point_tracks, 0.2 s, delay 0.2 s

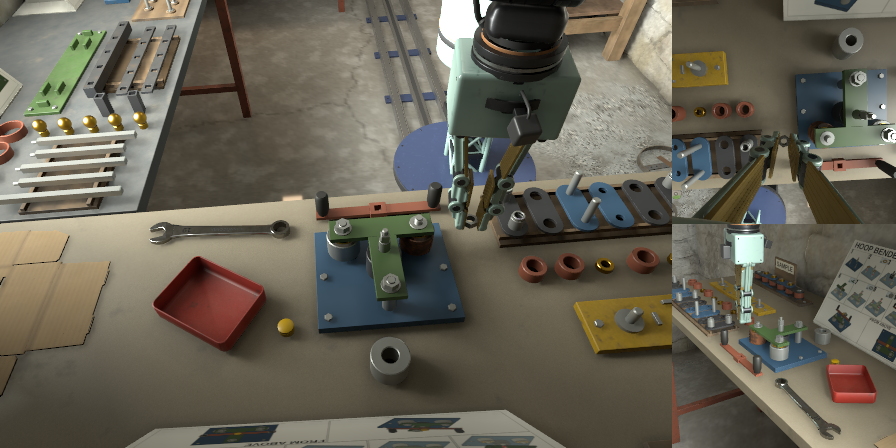R 197 -18 645, 5 65 76, -99 -7 12, 18. Camera 562, -5 -65 -76
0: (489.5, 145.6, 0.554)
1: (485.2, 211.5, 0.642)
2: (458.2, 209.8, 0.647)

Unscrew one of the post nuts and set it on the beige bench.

0: (491.1, 162.0, 0.576)
1: (480.3, 226.1, 0.662)
2: (468.3, 219.6, 0.671)
